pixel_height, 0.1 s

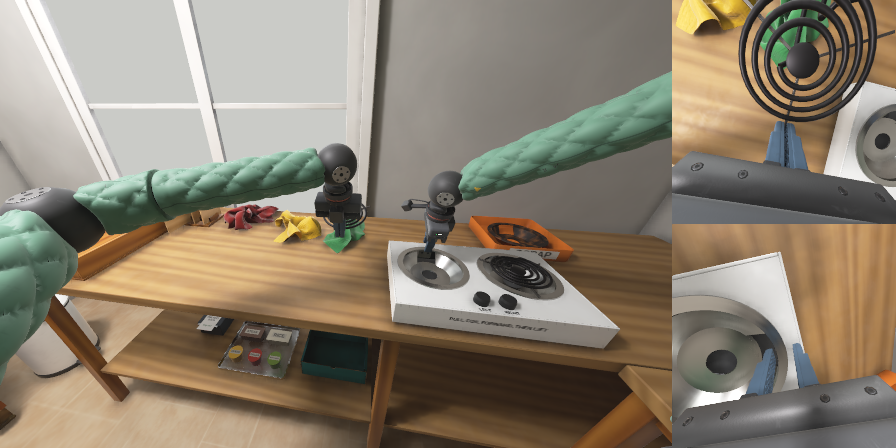R 284 373 586, 6 95 30, 19 -31 93, 26. L 11 307 543, 5 96 29, 99 0 -16, 2. Base. Camera 463, 0 46 89, 100 0 0

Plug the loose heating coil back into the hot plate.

R430238108499505505474 L352236154495500501498
